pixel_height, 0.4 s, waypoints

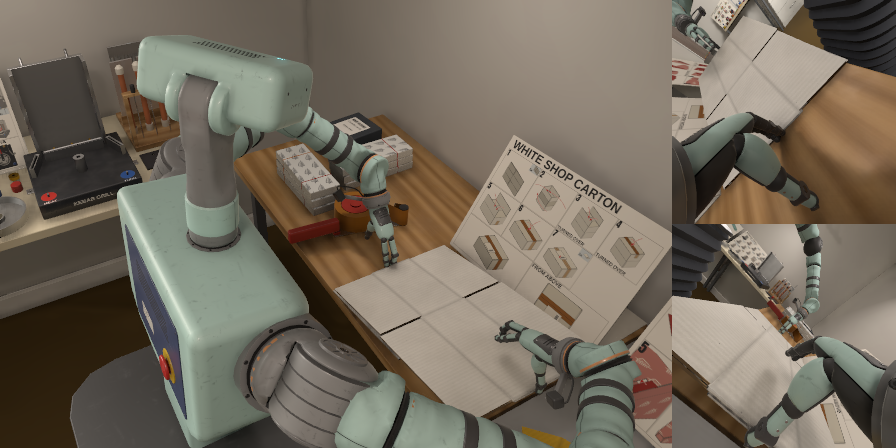R 325 890 691, -14 96 26, -47 -29 84, 81, tips 13 -20 98, 17 93 103, 3 95 102. L 99 978 1088, -6 99 12, -49 -14 86, 81, tips 13 10 103, 18 -85 106, 4 -84 106. Base. Camera 997, 0 64 77, 100 0 0

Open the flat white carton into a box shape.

R513325176498499499500t498519504i501503498m500500500 L388261019499501500500t500500500i501481492m500477494
